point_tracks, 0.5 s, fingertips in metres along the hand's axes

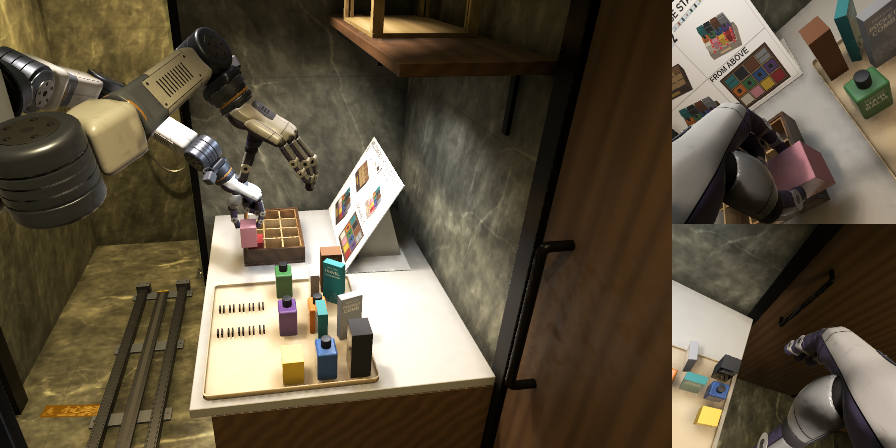R -101 -79 846, -1 88 47, 100 5 -6, 96, tips 15 -12 123, 21 106 124, 4 106 125, -13 107 122, -28 104 102. L -236 -2 1331, -5 89 46, -98 4 -17, 24, tips 15 -20 124, 15 -72 126, 7 -45 63, -10 -42 56, -22 -42 51. Base. Camera 772, 1 -88 -47
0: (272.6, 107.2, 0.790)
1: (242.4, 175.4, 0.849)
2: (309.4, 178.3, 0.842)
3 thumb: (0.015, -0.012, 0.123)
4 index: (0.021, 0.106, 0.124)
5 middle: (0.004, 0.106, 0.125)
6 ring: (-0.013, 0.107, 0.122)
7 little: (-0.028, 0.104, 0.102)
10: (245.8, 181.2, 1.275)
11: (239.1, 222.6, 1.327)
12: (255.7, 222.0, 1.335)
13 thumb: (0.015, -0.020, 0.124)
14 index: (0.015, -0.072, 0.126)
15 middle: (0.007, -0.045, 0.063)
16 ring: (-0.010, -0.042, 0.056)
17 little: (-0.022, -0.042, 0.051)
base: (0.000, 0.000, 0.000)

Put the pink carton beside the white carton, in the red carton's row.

0: (272.7, 107.1, 0.790)
1: (242.4, 175.3, 0.849)
2: (309.5, 178.1, 0.842)
10: (249.7, 157.3, 1.378)
11: (246.0, 196.6, 1.431)
12: (256.1, 196.3, 1.436)
13 thumb: (0.015, -0.032, 0.122)
14 index: (0.016, -0.060, 0.123)
17 little: (-0.021, -0.041, 0.052)
